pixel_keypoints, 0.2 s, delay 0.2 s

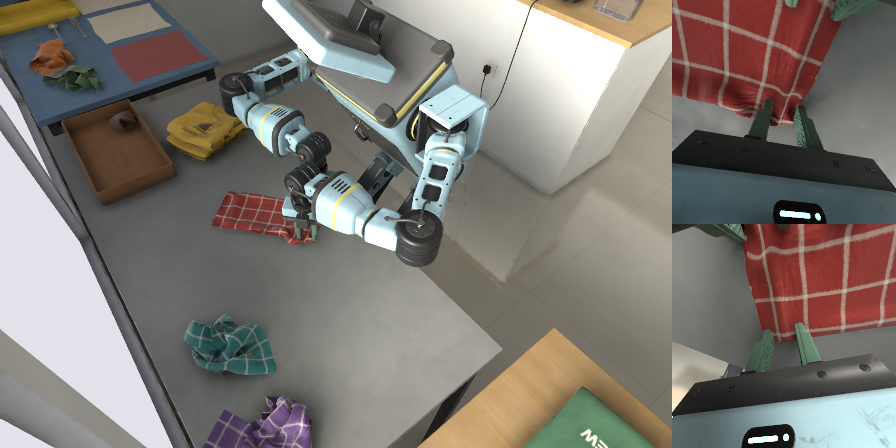R -57 -54 1283, 0 66 75, -99 -13 11, 31. L -79 30 1211, -1 65 76, 98 14 -11, 31. Base. Camera 954, 0 -65 -76

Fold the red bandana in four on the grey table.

R478427501486473502472470501 L468472501478517502462515501 B500500500
